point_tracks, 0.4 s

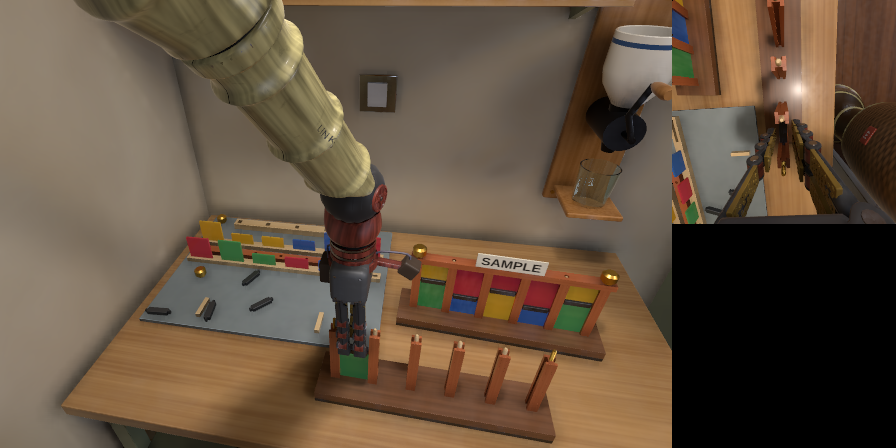R 30 185 677, 3 82 57, -21 56 -80, 25. Base. Camera 1490, -2 -82 -57
0: (352.5, 281.7, 0.608)
1: (355.3, 325.3, 0.695)
2: (350.6, 347.0, 0.659)
base: (0.000, 0.000, 0.000)

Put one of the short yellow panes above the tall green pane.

0: (348.2, 225.9, 0.566)
1: (351.3, 281.1, 0.650)
2: (346.7, 299.2, 0.618)
